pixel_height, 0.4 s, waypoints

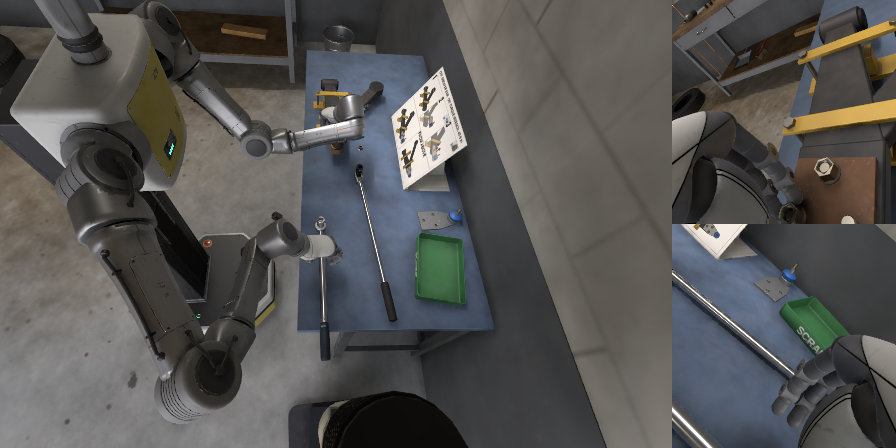R 11 880 389, 0 100 1, 97 0 25, 43, tips 14 21 134, 25 81 135, 7 80 136, -11 81 131. L 46 928 962, 0 100 0, 62 0 -79, 12, tips 16 -37 134, 26 -66 135, 6 -63 134, -12 -47 60. Base. Camera 1025, 6 87 50, 100 -7 0

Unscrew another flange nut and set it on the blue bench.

R319256145500500500501t500499500m500500500r500500500 L331131097499577499508t499504500i499497500m500494500r500500500 B500500500
